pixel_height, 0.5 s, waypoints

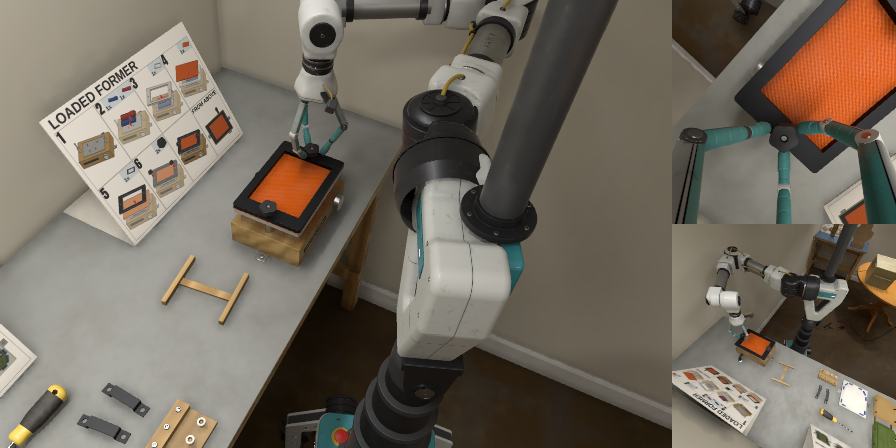R 17 799 911, 0 100 0, -99 0 15, 34, tips 0 -24 199, 21 12 200, -18 10 200. Base. Camera 930, 7 75 66, 100 -9 0

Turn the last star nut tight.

R311147131500544500481t500517496i479488493m520489492 B500500500
